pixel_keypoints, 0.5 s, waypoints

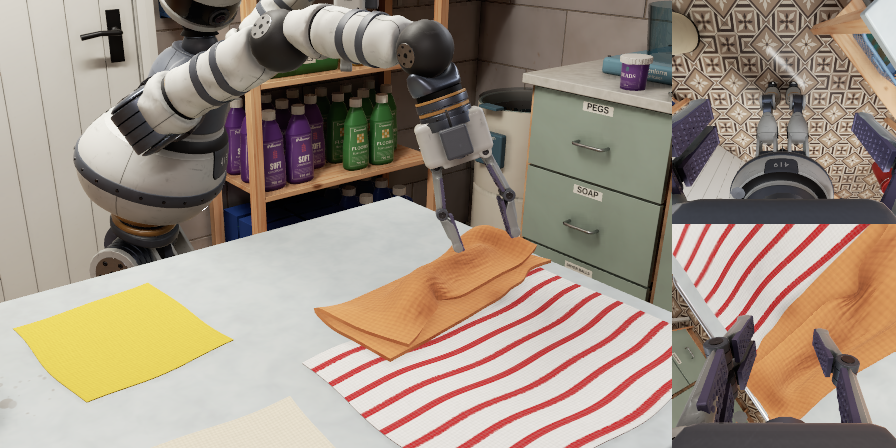R 181 7 945, 33 93 15, -94 31 13, 56. L 28 -289 1384, 1 93 38, -16 37 -91, 120. Camera 451, -1 -93 -38

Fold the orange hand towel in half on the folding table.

R598379469652517446599527492
